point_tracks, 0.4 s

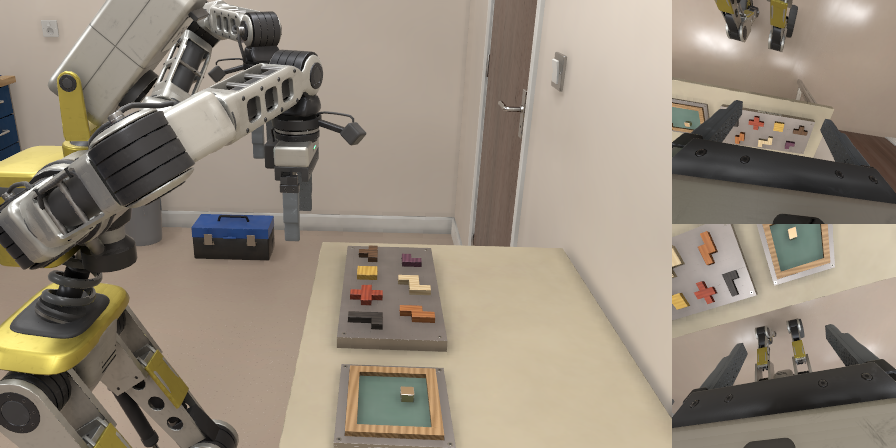R -55 -11 951, 0 93 37, -10 37 -92, 110. L -134 -154 1226, 0 93 37, 10 -37 92, 110. Base. Camera 620, 0 -93 -37
0: (296.2, 136.5, 0.906)
1: (304.5, 200.8, 1.011)
2: (290.8, 232.7, 0.891)
10: (262.1, 78.8, 1.181)
11: (271.4, 134.2, 1.286)
12: (257.5, 151.6, 1.166)
base: (0.000, 0.000, 0.000)

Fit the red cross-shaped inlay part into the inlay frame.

0: (296.8, 137.0, 0.904)
1: (305.0, 201.4, 1.009)
2: (291.2, 233.5, 0.889)
10: (262.7, 78.9, 1.180)
11: (271.9, 134.3, 1.284)
12: (258.1, 151.8, 1.165)
base: (0.034, -0.002, -0.168)
